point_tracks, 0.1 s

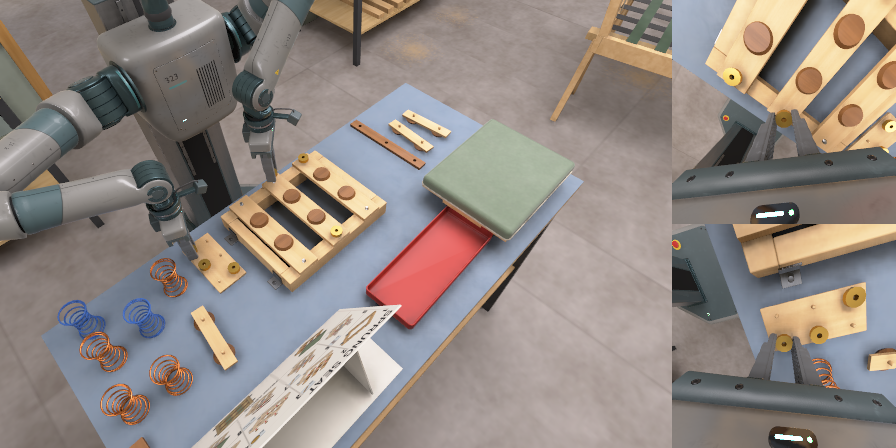R -369 65 1053, 2 58 81, 38 75 -55, 27. L -171 -137 1101, 2 57 82, 1 82 -57, 27. Base. Camera 1771, -2 -58 -82
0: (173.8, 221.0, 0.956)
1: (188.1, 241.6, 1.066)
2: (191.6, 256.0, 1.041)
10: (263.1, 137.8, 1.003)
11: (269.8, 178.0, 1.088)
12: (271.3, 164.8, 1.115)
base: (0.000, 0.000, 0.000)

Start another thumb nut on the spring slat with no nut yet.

0: (172.9, 219.3, 0.950)
1: (187.9, 242.1, 1.057)
2: (190.4, 252.6, 1.039)
10: (263.1, 137.7, 1.003)
11: (270.0, 176.1, 1.091)
12: (271.0, 166.5, 1.111)
